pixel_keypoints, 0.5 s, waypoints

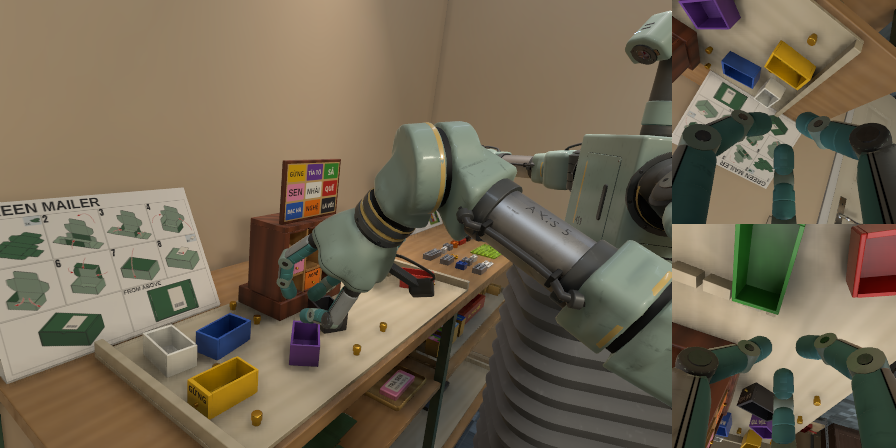R 130 68 1155, -28 96 5, 69 23 -68, 24, tips 0 -20 147, 18 10 147, -18 10 146. L -37 92 513, -53 60 60, 22 78 -59, 24, tips 0 20 147, 17 -10 147, -17 -10 147. Base. Camera 456, 9 -97 -24

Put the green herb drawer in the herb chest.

R548477565539530588549538579t500499500i500500500m500500500 L523527499471631502466589496t500500499i499499500m500500500 B500500500
